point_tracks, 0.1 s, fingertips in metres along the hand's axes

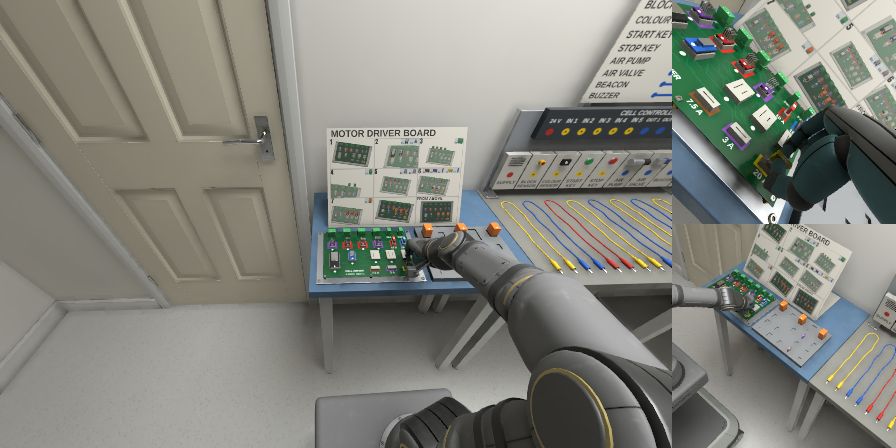R 193 105 657, -4 69 73, -13 -72 68, 0, tips 16 31 90, 16 45 91, 6 38 52. Base. Camera 550, 0 -74 -67
0: (422.2, 233.1, 0.570)
1: (410.1, 266.6, 0.650)
2: (407.6, 260.2, 0.664)
3 thumb: (0.016, 0.031, 0.090)
4 index: (0.016, 0.045, 0.091)
5 middle: (0.006, 0.038, 0.052)
base: (0.000, 0.000, 0.000)

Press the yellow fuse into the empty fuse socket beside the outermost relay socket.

0: (421.3, 234.0, 0.571)
1: (410.0, 267.2, 0.651)
2: (407.5, 260.9, 0.664)
3 thumb: (0.019, 0.051, 0.076)
4 index: (0.020, 0.026, 0.077)
5 middle: (0.006, 0.038, 0.054)
